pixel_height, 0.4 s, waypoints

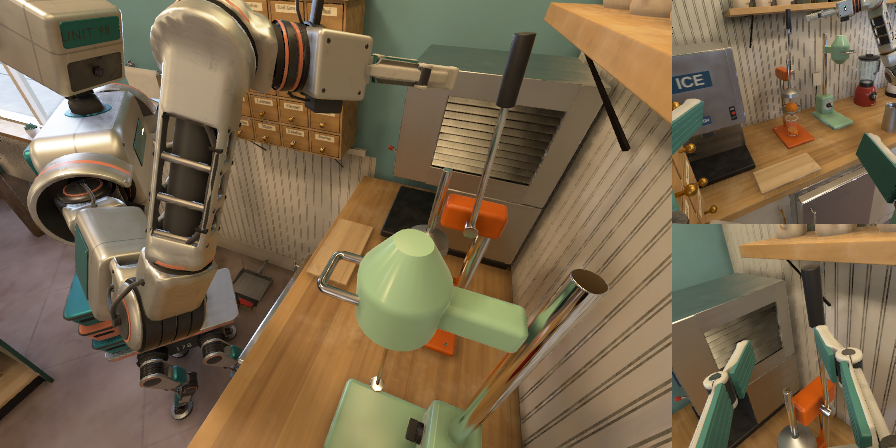R 118 99 434, 87 16 46, 47 -7 -88, 63. L -351 188 1124, 69 7 -72, -71 29 -65, 144. Camera 752, 1 64 77, 100 -2 0

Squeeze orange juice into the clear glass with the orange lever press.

R401073650500499501500 L226044564500500500500
